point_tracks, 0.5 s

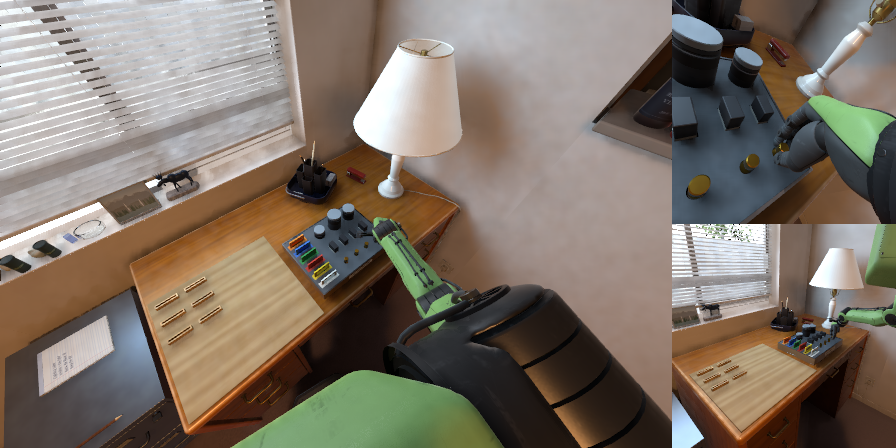R 158 54 947, 0 58 81, 18 -80 57, 7, tips 15 36 125, 25 58 126, 6 58 125, -10 43 56. Base. Head -28 52. Camera 842, 0 -62 -79
0: (379.6, 218.6, 0.850)
1: (374.7, 239.5, 0.940)
2: (375.2, 233.8, 0.955)
3: (0.015, 0.036, 0.125)
4: (0.025, 0.058, 0.126)
5: (0.006, 0.058, 0.125)
6: (-0.010, 0.043, 0.056)
base: (0.000, 0.000, 0.000)
head: (-0.488, 0.907)

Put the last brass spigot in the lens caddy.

0: (380.1, 215.9, 0.836)
1: (375.2, 238.8, 0.922)
2: (376.1, 229.9, 0.946)
3: (0.014, 0.027, 0.125)
4: (0.025, 0.066, 0.126)
5: (0.006, 0.067, 0.125)
6: (-0.010, 0.042, 0.058)
head: (-0.485, 0.907)
